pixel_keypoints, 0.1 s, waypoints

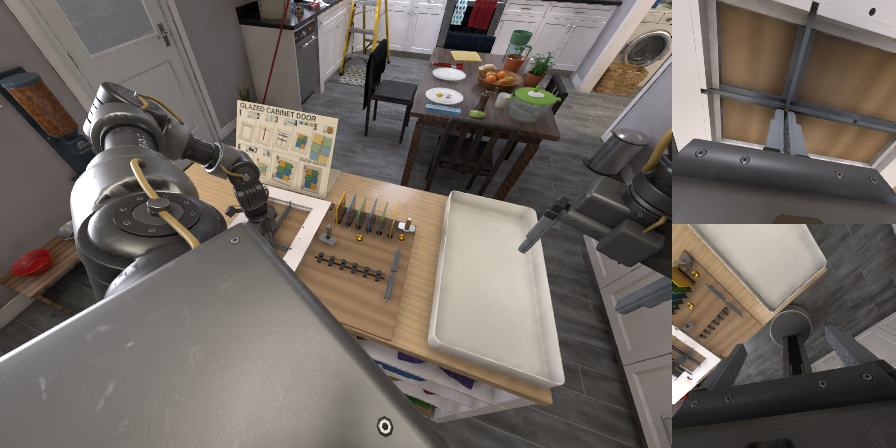R 319 63 349, 0 64 77, 67 57 -48, 110. L -225 55 864, 3 65 76, 34 -72 61, 4. Base. Head 48 50. Camera 1613, 0 -64 -77

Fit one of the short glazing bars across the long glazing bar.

R820478502 L423488500432522497430526504 E499500
